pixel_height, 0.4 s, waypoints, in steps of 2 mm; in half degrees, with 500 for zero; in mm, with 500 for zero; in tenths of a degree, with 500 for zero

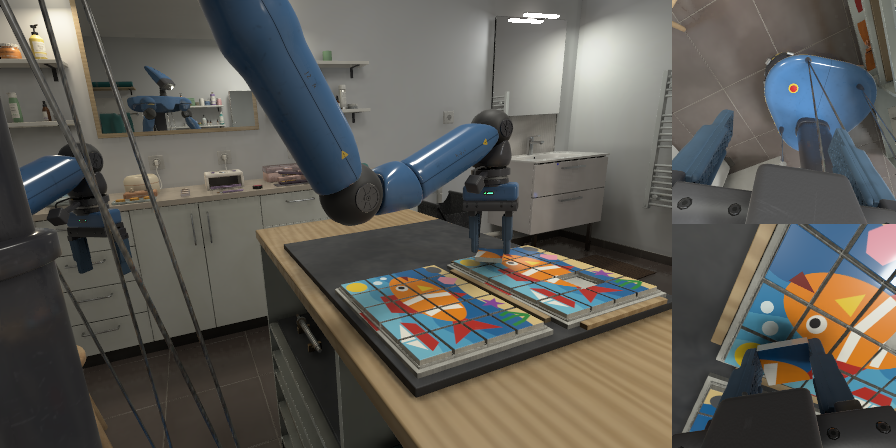R 292 245 710, 2 100 -8, 88 -5 -47, 47. L -506 261 753, 0 100 0, 97 0 -25, 94. Base. Camera 1172, -1 25 97, 100 6 0

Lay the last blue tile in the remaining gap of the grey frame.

R551253464501554496489 L104266456 B500500500
